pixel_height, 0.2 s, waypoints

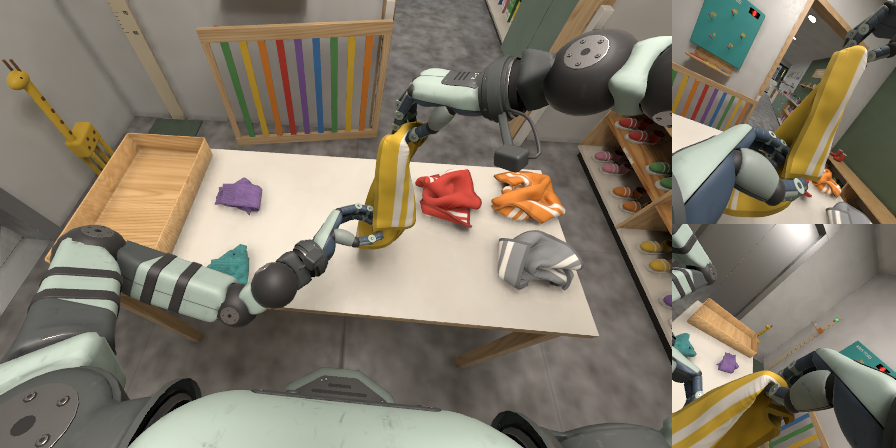R 99 294 335, -28 94 19, -77 -34 54, 0, tips 20 34 104, 19 50 107, 3 44 105, -11 39 102. L 69 459 282, 98 14 11, 11 1 -99, 32, tips 13 -17 104, 18 -61 105, 3 -62 105, -11 -62 102. Base. Head 5 58. Camera 687, 0 85 53, 100 0 0

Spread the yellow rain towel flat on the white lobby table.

R405131393t497529484i497479491m501492496r500501500 L377223230500500500499t500500500i500500500m500501500r500500500 B500500500
